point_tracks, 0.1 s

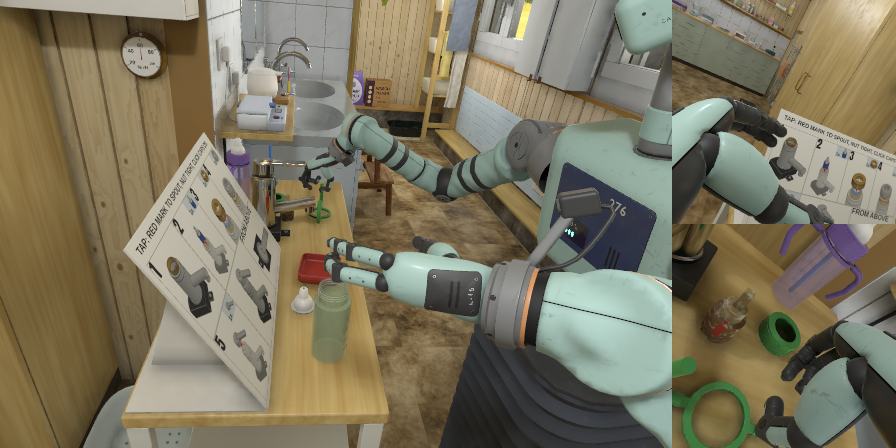R -53 -86 1106, -8 87 48, -95 -21 23, 9, tips 14 24 91, 15 55 91, 5 36 63. L 41 22 399, -34 -23 91, 94 -5 34, 76, tips 13 5 104, 18 -84 105, 3 -84 105. Base. Camera 521, 7 -87 -48
0: (317.5, 146.5, 1.049)
1: (320.0, 191.4, 1.103)
2: (309.7, 189.3, 1.109)
3: (0.014, 0.024, 0.091)
4: (0.015, 0.055, 0.091)
5: (0.005, 0.036, 0.063)
10: (454.4, 295.4, 0.290)
11: (422.8, 242.7, 0.416)
12: (330.7, 249.7, 0.383)
13: (0.013, 0.005, 0.104)
14: (0.018, -0.084, 0.105)
15: (0.003, -0.084, 0.105)
base: (0.000, 0.000, 0.000)

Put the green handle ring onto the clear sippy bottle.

0: (314.9, 153.0, 1.054)
1: (317.8, 197.4, 1.108)
2: (307.5, 195.3, 1.115)
3: (0.014, 0.025, 0.090)
10: (454.4, 295.5, 0.290)
11: (422.9, 242.7, 0.415)
12: (330.7, 249.8, 0.383)
